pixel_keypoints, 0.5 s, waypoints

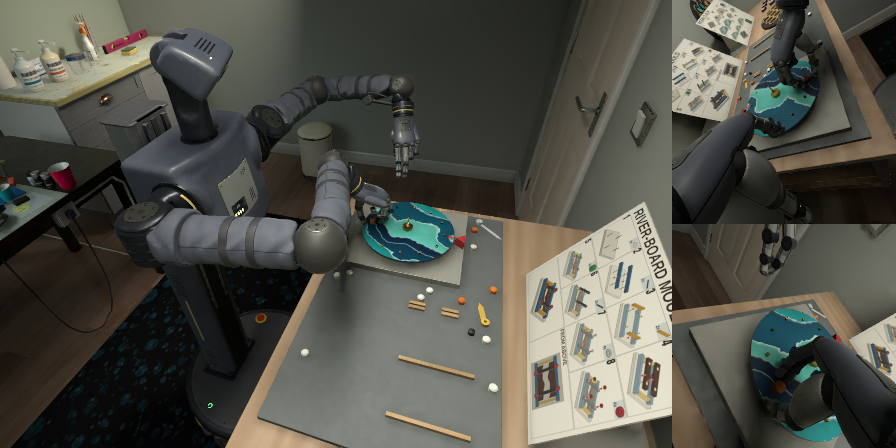R 102 -14 1060, 5 76 64, 98 -16 12, 29, tips 15 23 124, 24 67 125, 6 67 125, -10 41 64, -22 40 58. L 191 -185 1165, 5 76 65, -3 -65 76, 96, tips 15 12 123, 24 -106 124, 7 -106 126, -10 -40 66, -21 -39 60. Base. Camera 742, -5 -77 -64

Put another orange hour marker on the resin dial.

R547431453538490456553487456t500503501i500500501m500500500r500500503l500500501 Lt500499501i500500500m500500501r500500500l500500500 B500500500
